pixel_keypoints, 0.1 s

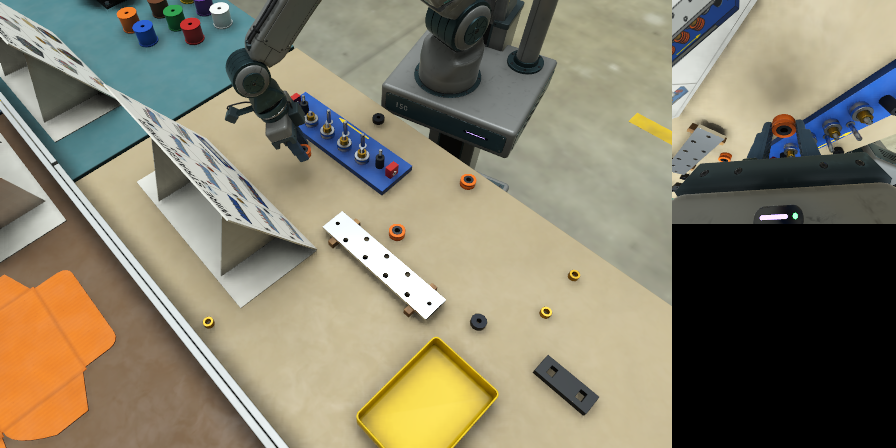R -73 -163 1080, 39 50 77, -6 -82 57, 33. Base. Camera 883, -4 -55 -83

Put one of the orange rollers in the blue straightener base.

R464314485490370502486361485 B500500500
